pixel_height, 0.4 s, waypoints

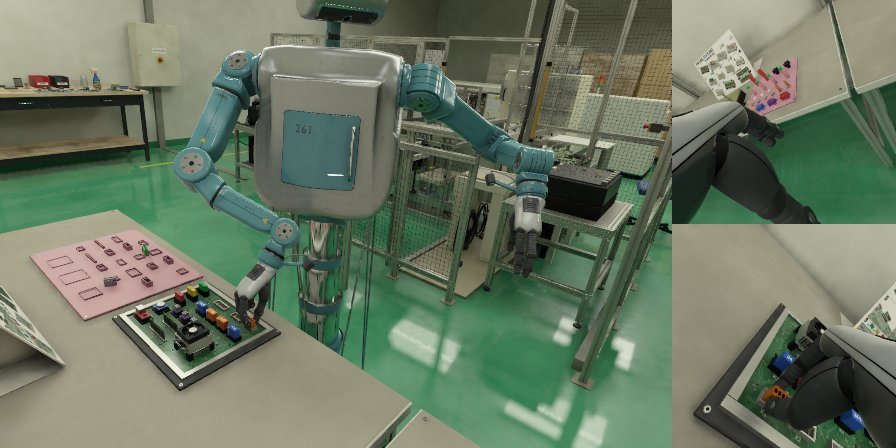R -164 595 821, -4 100 -4, -70 -6 -72, 2, tips 15 35 124, 16 59 125, 7 45 62. L 424 392 820, 0 100 0, 20 0 98, 96, tips 15 12 123, 21 -106 124, 4 -106 125. Base. Camera 622, 2 38 93, 100 -6 0

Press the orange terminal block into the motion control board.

R250319027500500500506t500496499i499504499m500500500 L514257229
